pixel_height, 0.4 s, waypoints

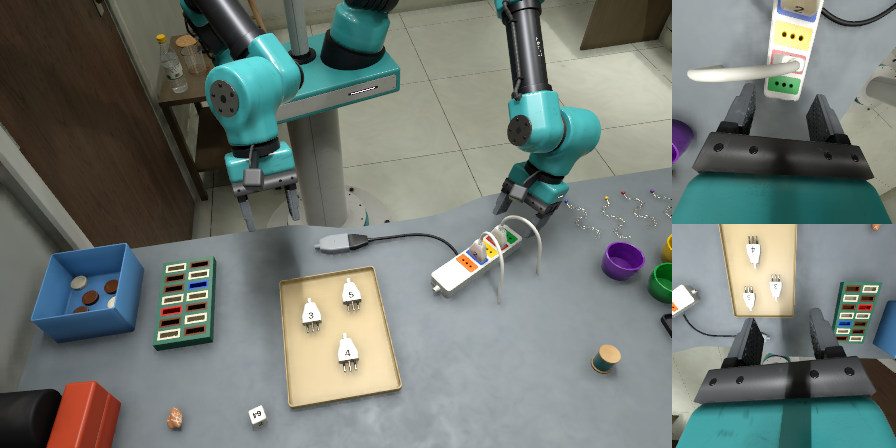R -144 549 488, 8 91 -41, -95 -6 -31, 58. L 293 731 605, -31 93 -22, -58 0 81, 64. Camera 799, -6 76 64, 100 8 0

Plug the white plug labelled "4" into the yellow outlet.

R316297135497514495500 L513167173494524470500
